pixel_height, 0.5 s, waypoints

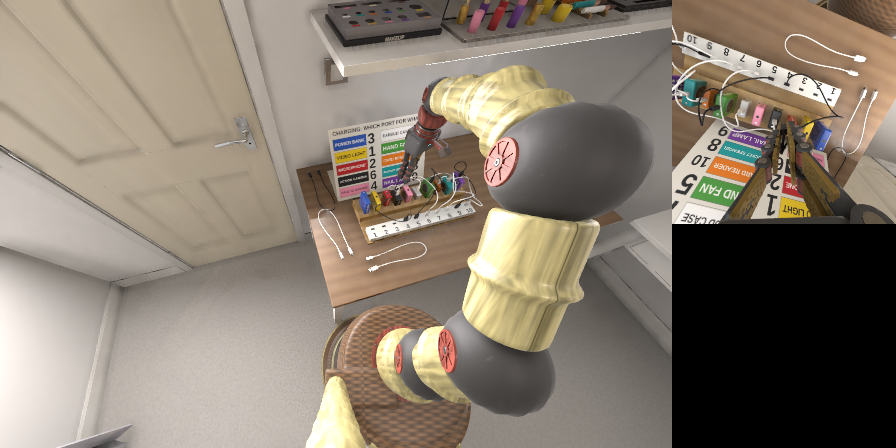R 246 586 546, -3 100 3, -79 -1 -61, 10. Base. Camera 817, 0 86 51, 100 0 0

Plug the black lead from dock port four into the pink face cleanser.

R412173186505543502491
